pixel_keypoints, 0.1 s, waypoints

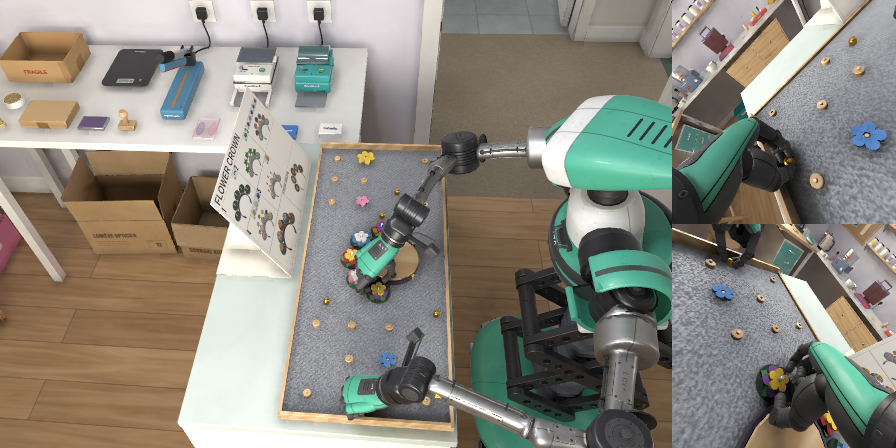R 95 149 1402, 5 64 76, -85 43 -31, 20, tips 17 22 107, 17 71 108, 6 43 74, -10 41 66, -21 39 59. L 56 373 1212, 5 65 76, 97 16 -20, 8, tips 15 -33 124, 24 -56 125, 7 -56 125, -10 -40 63, -21 -39 57. Base. Camera 1190, -5 -65 -76

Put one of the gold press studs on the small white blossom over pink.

R539541491546580493531594491t500499500i501500500m500500500r500500499l500500501 L525723489531765491522761490t501491498i499506498m499505498r500500497l501499498 B500500499
